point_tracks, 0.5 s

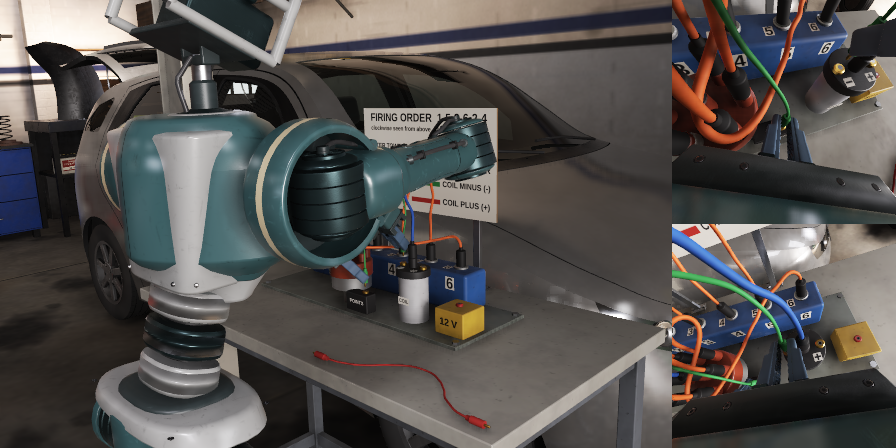R 133 39 1365, 56 58 59, 64 15 -75, 10. L 54 112 1420, 70 65 31, 23 20 -95, 10. Base. Camera 1330, -5 -98 -22
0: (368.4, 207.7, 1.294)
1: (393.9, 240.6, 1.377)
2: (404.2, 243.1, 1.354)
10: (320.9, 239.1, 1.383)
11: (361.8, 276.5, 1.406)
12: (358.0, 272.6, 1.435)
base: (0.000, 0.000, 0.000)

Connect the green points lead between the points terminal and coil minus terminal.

0: (369.0, 217.0, 1.298)
1: (396.0, 249.7, 1.377)
2: (403.0, 251.5, 1.361)
10: (321.2, 246.3, 1.387)
11: (361.4, 282.8, 1.414)
12: (358.9, 280.1, 1.433)
